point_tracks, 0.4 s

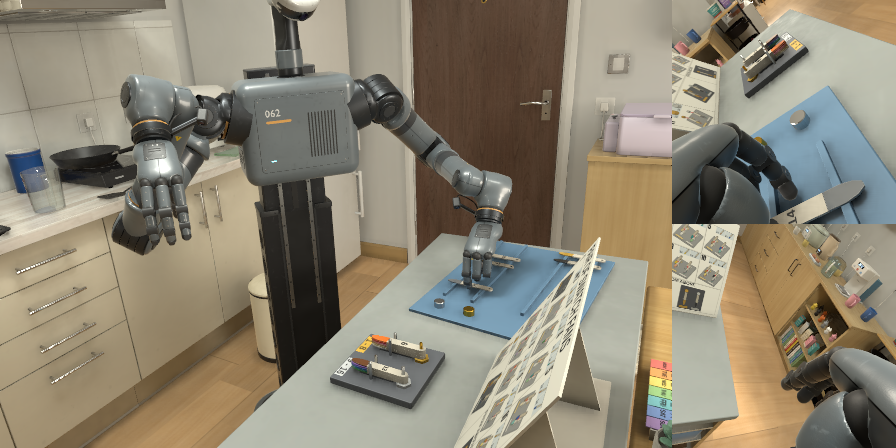R -262 -3 858, 8 93 35, 28 31 -91, 96, tips 17 -13 122, 29 106 123, 6 107 125, -18 107 121. L 326 131 1217, 8 94 34, 46 -34 82, 13, tips 17 -26 123, 25 -67 124, 6 -43 74, -13 -40 67. Base. Camera 596, -7 -94 -34
0: (162.7, 149.6, 0.817)
1: (176.5, 210.7, 0.911)
2: (176.9, 232.4, 0.806)
3: (0.017, -0.013, 0.122)
4: (0.029, 0.106, 0.123)
5: (0.006, 0.107, 0.125)
6: (-0.018, 0.107, 0.121)
10: (474.6, 231.0, 1.176)
11: (475.5, 275.7, 1.230)
12: (472.1, 281.7, 1.203)
13: (0.017, -0.026, 0.123)
14: (0.025, -0.067, 0.124)
15: (0.006, -0.043, 0.074)
16: (-0.013, -0.040, 0.067)
base: (0.000, 0.000, 0.000)

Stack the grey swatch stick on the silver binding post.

0: (162.7, 149.6, 0.817)
1: (176.5, 210.7, 0.911)
2: (176.9, 232.5, 0.806)
10: (474.5, 234.7, 1.179)
11: (475.4, 279.1, 1.233)
12: (472.0, 285.1, 1.206)
15: (0.006, -0.043, 0.075)
